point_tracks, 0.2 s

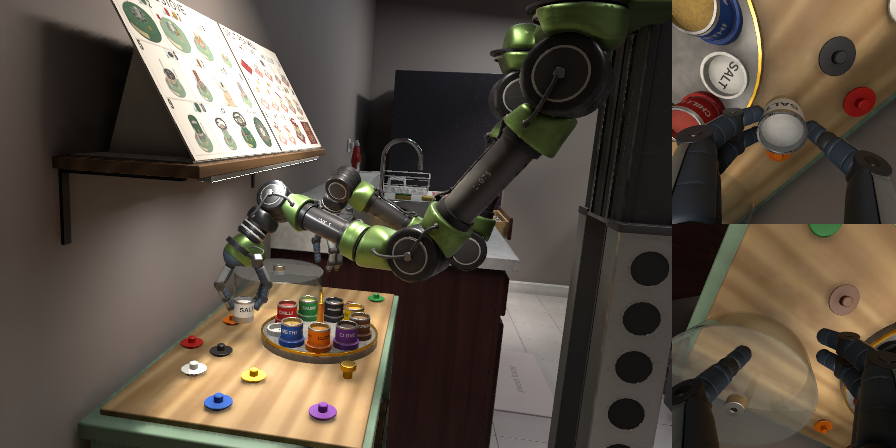R -29 103 1428, -6 98 18, 50 19 -84, 65, tips 0 -42 145, 12 40 146, -12 40 147. L -204 173 1143, -6 98 18, -91 2 -42, 38, tips 0 28 145, 12 -28 147, -12 -28 146. Base. Camera 477, 5 -98 -18
0: (326.6, 217.7, 1.406)
1: (317.0, 256.9, 1.463)
2: (332.0, 264.6, 1.392)
3: (0.000, -0.042, 0.145)
4: (0.012, 0.040, 0.146)
5: (-0.012, 0.040, 0.147)
10: (243.7, 248.4, 1.122)
11: (228.9, 302.7, 1.131)
12: (255.0, 300.4, 1.155)
13: (0.000, 0.028, 0.145)
14: (0.012, -0.028, 0.147)
15: (-0.012, -0.028, 0.146)
base: (0.000, 0.000, 0.000)

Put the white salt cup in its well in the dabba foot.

0: (326.5, 217.7, 1.406)
1: (316.8, 257.0, 1.464)
2: (331.9, 264.7, 1.392)
4: (0.012, 0.041, 0.146)
10: (270.9, 248.5, 1.116)
11: (259.0, 302.6, 1.129)
12: (278.5, 301.2, 1.146)
13: (0.000, 0.019, 0.143)
14: (0.012, -0.018, 0.145)
15: (-0.012, -0.019, 0.144)
